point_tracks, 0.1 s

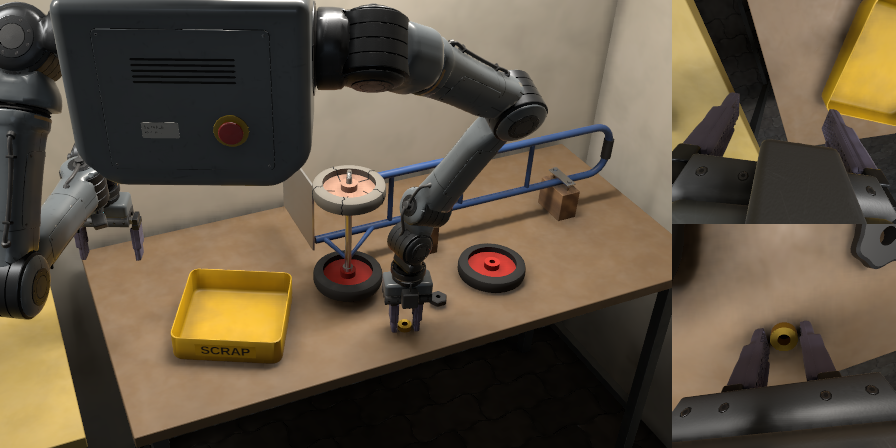R 142 205 1827, 0 82 58, 100 -5 7, 36. L -429 52 1692, 0 81 58, 100 1 -1, 94. Base. Camera 1242, 0 -81 -58
0: (406.7, 277.1, 1.757)
1: (390.5, 323.2, 1.825)
2: (417.1, 321.6, 1.829)
10: (101.4, 198.1, 1.622)
11: (140.5, 250.5, 1.691)
12: (81.1, 249.8, 1.692)
base: (0.000, 0.000, 0.000)

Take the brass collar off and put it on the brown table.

0: (406.6, 277.2, 1.757)
1: (385.0, 323.7, 1.824)
2: (422.4, 321.4, 1.830)
10: (101.3, 198.1, 1.622)
11: (140.4, 250.5, 1.691)
12: (81.0, 249.8, 1.692)
